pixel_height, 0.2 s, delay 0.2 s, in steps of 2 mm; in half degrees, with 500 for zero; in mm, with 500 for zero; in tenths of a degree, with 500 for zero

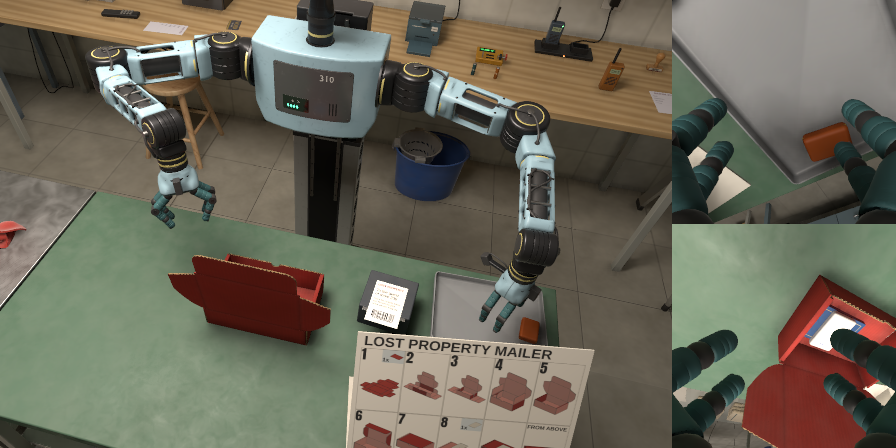R -292 862 787, 12 96 -24, 96 -5 28, 60, tips 19 -38 120, 19 38 120, -19 37 120, -19 -38 120. L 424 969 639, -1 100 0, 71 1 71, 82, tips 19 49 131, 19 -49 131, -19 -49 131, -19 49 131. Base. Camera 1882, 3 74 67, 100 -5 0

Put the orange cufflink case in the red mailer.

R188218510500500500501t500500500i500500500m500499500r500500500 L541314455500454499501t500500500i500500500m500500500r500500500 B500500500
